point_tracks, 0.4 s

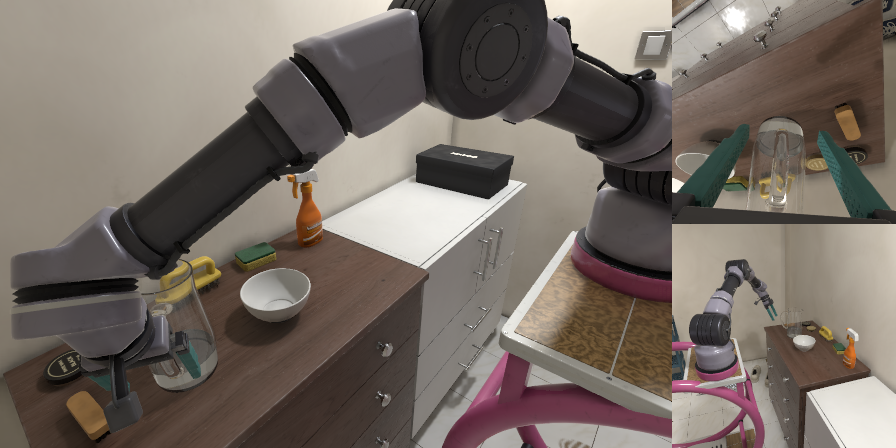R -239 209 508, -9 63 77, -95 17 -25, 80. Camera 1367, -4 -89 -45
0: (128.5, 344.0, 0.415)
1: (197.1, 367.7, 0.520)
2: (118.0, 387.8, 0.496)

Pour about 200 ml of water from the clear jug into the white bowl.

0: (139.5, 351.3, 0.447)
1: (201.2, 362.7, 0.560)
2: (128.1, 381.0, 0.535)
